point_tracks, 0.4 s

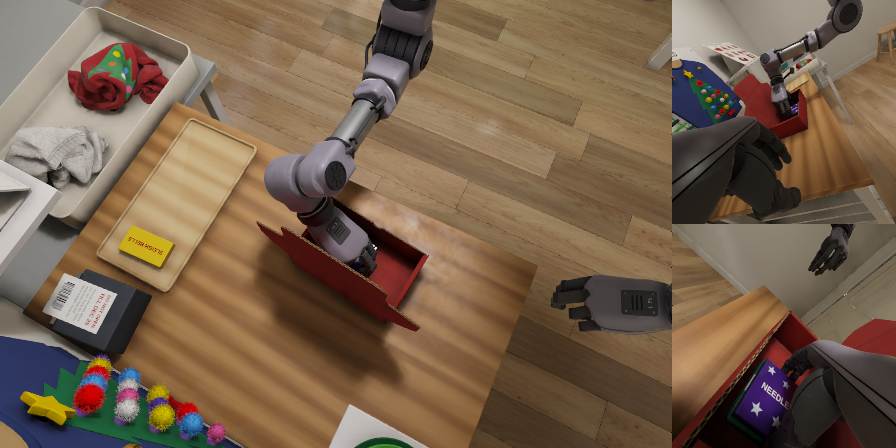R 21 58 895, -2 46 89, 82 51 -25, 81, tips 14 -4 124, 25 92 125, 5 92 125, -12 43 56, -28 40 51. L 381 122 726, -10 31 94, 98 20 4, 31, tips 15 -23 125, 23 -70 125, 5 -70 125, -11 -40 66, -27 -38 59. Base. Camera 890, -3 -34 -94
0: (348.7, 224.7, 0.789)
1: (324.7, 239.4, 0.908)
2: (367.8, 266.6, 0.883)
3: (0.014, -0.004, 0.124)
4: (0.025, 0.092, 0.125)
5: (0.005, 0.092, 0.125)
6: (-0.012, 0.043, 0.056)
7: (-0.028, 0.040, 0.051)
10: (630.1, 286.4, 0.613)
11: (591.7, 303.6, 0.727)
12: (560.5, 297.2, 0.725)
13: (0.015, -0.023, 0.125)
14: (0.023, -0.070, 0.125)
15: (0.005, -0.070, 0.125)
16: (-0.011, -0.040, 0.066)
17: (-0.027, -0.038, 0.059)
base: (0.000, 0.000, 0.000)

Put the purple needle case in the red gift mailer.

0: (348.7, 224.7, 0.789)
1: (321.6, 237.4, 0.910)
2: (371.1, 268.6, 0.881)
3: (0.015, -0.013, 0.123)
4: (0.026, 0.102, 0.125)
5: (0.005, 0.104, 0.125)
6: (-0.012, 0.041, 0.063)
7: (-0.028, 0.039, 0.055)
10: (630.2, 286.4, 0.613)
11: (591.8, 303.5, 0.727)
12: (560.6, 297.2, 0.725)
14: (0.022, -0.070, 0.125)
15: (0.005, -0.069, 0.125)
16: (-0.011, -0.040, 0.067)
17: (-0.027, -0.038, 0.060)
